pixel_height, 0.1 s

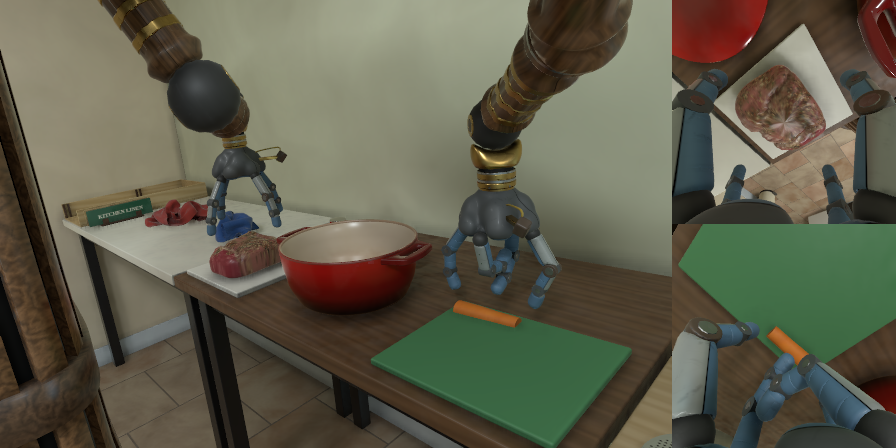R 241 349 739, 0 100 0, -70 0 71, 125, tips 0 -60 179, -25 0 114, 0 84 179, 6 0 165. L -261 272 1161, 0 100 0, 77 0 -64, 195, tips 0 110 179, 110 0 179, 0 -110 179, -110 0 179. Base. Camera 416, -3 26 96, 99 11 0

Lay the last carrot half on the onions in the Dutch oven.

R495298050500499500501t500501500i500500500m500500500r500500500 L246216145 B500500500
